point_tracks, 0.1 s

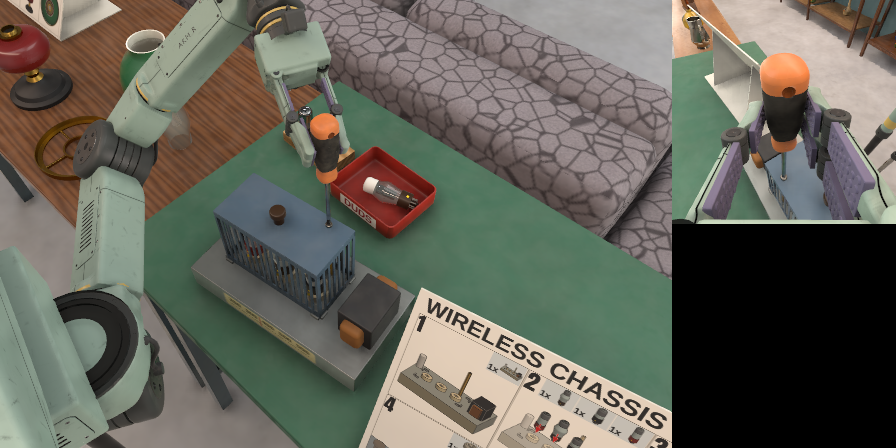R -16 -100 684, 33 93 -19, -94 29 -20, 32. Base. Camera 833, -2 -59 -81
0: (291.1, 56.3, 0.707)
1: (341.7, 136.0, 0.689)
2: (301.8, 147.2, 0.679)
base: (0.000, 0.000, 0.000)

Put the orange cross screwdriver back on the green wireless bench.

0: (290.1, 45.9, 0.695)
1: (330.0, 129.8, 0.674)
2: (314.4, 134.3, 0.670)
